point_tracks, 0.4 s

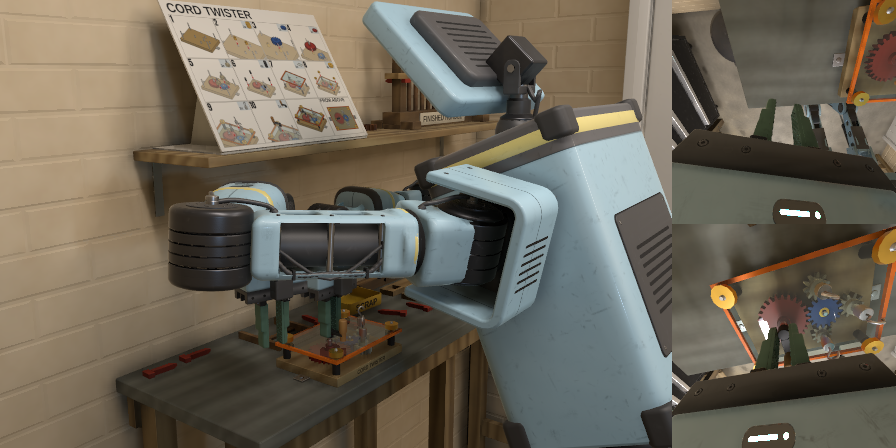R -12 202 1308, 1 98 20, 65 -16 74, 15. L -104 188 1125, 1 98 20, 83 -12 55, 23. Base. Camera 540, -1 -98 -21
0: (328.0, 267.4, 1.284)
1: (322.8, 330.2, 1.295)
2: (334.7, 325.3, 1.321)
10: (269.8, 266.4, 1.100)
11: (283.2, 333.7, 1.136)
12: (260.3, 339.2, 1.113)
base: (0.000, 0.000, 0.000)

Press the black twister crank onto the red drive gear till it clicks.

0: (328.1, 278.6, 1.288)
1: (325.4, 339.8, 1.305)
2: (332.3, 336.8, 1.320)
10: (269.8, 266.4, 1.101)
11: (283.2, 333.7, 1.137)
12: (260.3, 339.2, 1.113)
